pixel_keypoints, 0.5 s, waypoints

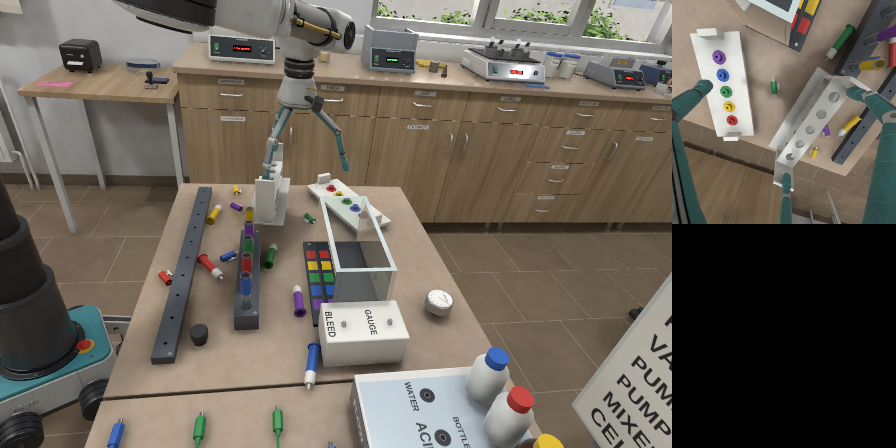R -93 -129 893, -9 83 55, -100 -6 -8, 175, tips 0 -114 188, 87 56 192, -87 56 192. Base. Camera 526, 10 -83 -55

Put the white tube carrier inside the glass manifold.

R462324487502408488416398487t500500500i540508478m460508478 B500500500
